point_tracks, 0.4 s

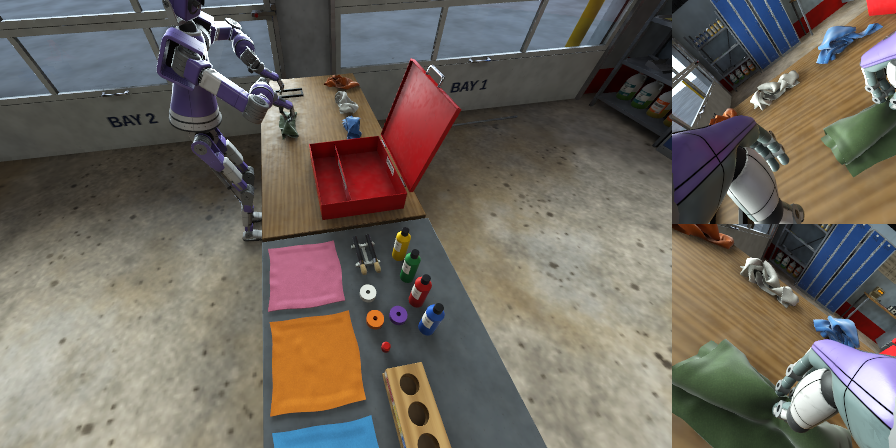R -274 -600 1598, 2 64 76, 98 -15 10, 0, tips 16 43 123, 24 55 126, 4 53 124, -12 51 119. L -364 -783 1670, 2 64 77, -98 15 -10, 50, tips 15 -14 124, 21 -79 125, 4 -79 125, -12 -80 121. Base. Camera 1734, -2 -64 -76
0: (283.5, 97.1, 1.506)
1: (285.2, 118.1, 1.597)
2: (288.7, 117.7, 1.599)
3: (0.016, 0.043, 0.123)
4: (0.024, 0.055, 0.126)
5: (0.004, 0.053, 0.124)
6: (-0.012, 0.051, 0.119)
10: (269.9, 70.3, 1.578)
11: (268.1, 92.3, 1.666)
12: (279.8, 91.1, 1.673)
13: (0.015, -0.014, 0.124)
14: (0.021, -0.079, 0.125)
15: (0.004, -0.079, 0.125)
16: (-0.012, -0.080, 0.121)
base: (0.000, 0.000, 0.000)

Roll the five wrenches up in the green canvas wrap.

0: (281.0, 97.6, 1.506)
1: (283.8, 118.4, 1.598)
2: (287.3, 117.8, 1.599)
3: (0.019, 0.072, 0.106)
4: (0.019, 0.035, 0.116)
5: (0.004, 0.045, 0.120)
10: (269.9, 70.4, 1.578)
11: (268.0, 92.3, 1.666)
12: (279.8, 91.1, 1.673)
